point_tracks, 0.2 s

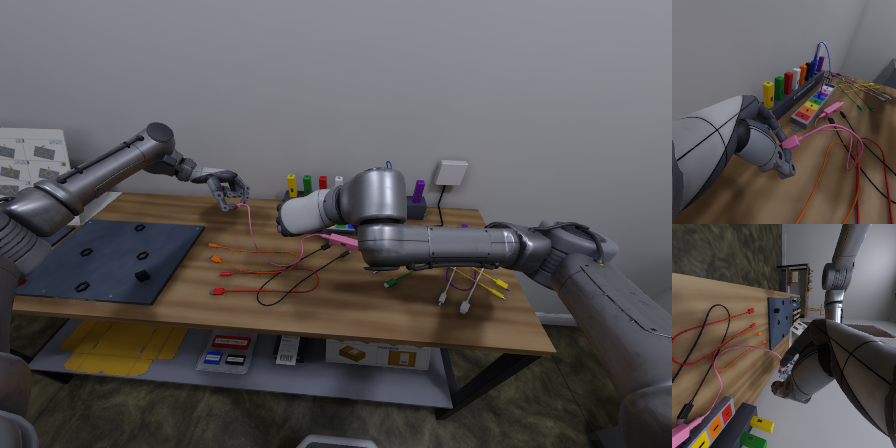R -83 -4 536, -23 -1 97, -95 20 -22, 15, tips 15 29 134, 17 73 136, 6 47 80, -11 44 72. L -281 -50 709, 44 87 23, -68 49 -54, 3, tips 18 -37 121, 20 -65 123, 7 -49 68, -11 -47 60. Base. Head 4 42. Camera 558, 0 -74 -68
0: (302.2, 221.8, 0.419)
1: (304.9, 219.7, 0.540)
2: (289.1, 222.9, 0.532)
3: (0.015, 0.029, 0.134)
4: (0.017, 0.073, 0.136)
5: (0.006, 0.047, 0.080)
6: (-0.011, 0.044, 0.072)
10: (215.1, 167.6, 0.681)
11: (234.6, 207.4, 0.703)
12: (241.7, 203.8, 0.715)
13: (0.018, -0.037, 0.121)
14: (0.020, -0.065, 0.123)
15: (0.007, -0.049, 0.068)
16: (-0.011, -0.047, 0.060)
base: (0.000, 0.000, 0.000)
head: (0.074, 0.737)

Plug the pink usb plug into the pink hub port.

0: (291.2, 225.1, 0.407)
1: (293.9, 220.4, 0.527)
2: (277.8, 224.1, 0.518)
4: (0.016, 0.073, 0.135)
10: (218.2, 169.3, 0.678)
11: (237.2, 208.5, 0.680)
12: (243.8, 205.5, 0.691)
13: (0.019, -0.050, 0.116)
14: (0.022, -0.051, 0.116)
head: (0.073, 0.737)
